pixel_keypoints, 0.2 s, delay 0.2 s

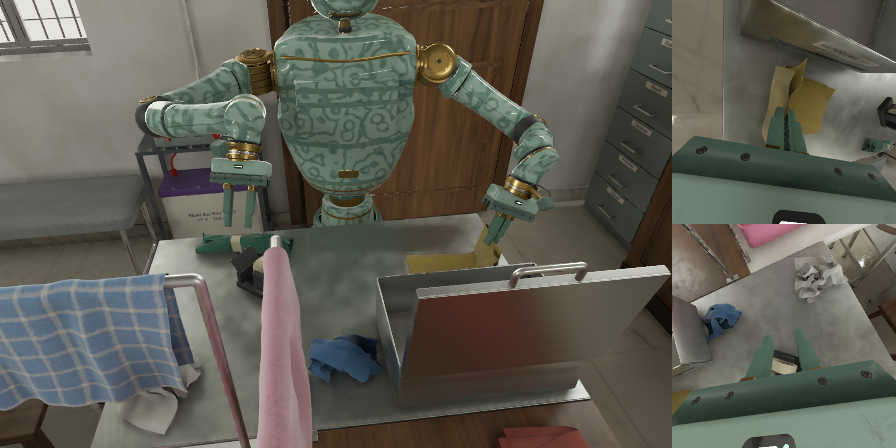R -194 -5 916, -7 100 2, -99 -8 9, 30. L 358 38 1063, -35 88 33, -93 -28 -24, 3. Base. Camera 769, -3 -81 -59

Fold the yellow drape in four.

R406405500 L654438483635512490647514488 B500500500
